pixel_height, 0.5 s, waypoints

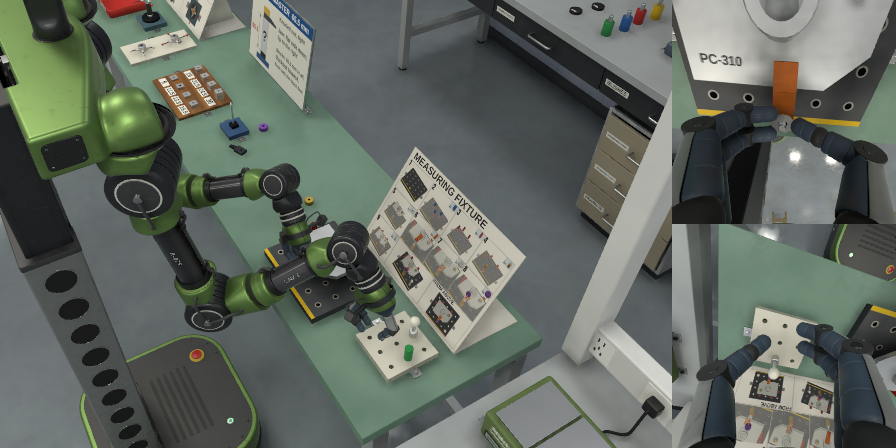R 81 1216 853, 0 100 0, -78 0 62, 28, tips 0 -23 146, 12 22 146, -12 22 147. L -92 1293 1099, 0 100 0, 50 0 -86, 13, tips 0 15 129, 12 -14 130, -12 -14 130. Base. Camera 1367, 0 72 69, 100 0 0

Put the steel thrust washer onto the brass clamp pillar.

R372328150500500500499t500500500i500500500m500500500 L297264072500500500507t500504500i500496500m500496500 B500500500
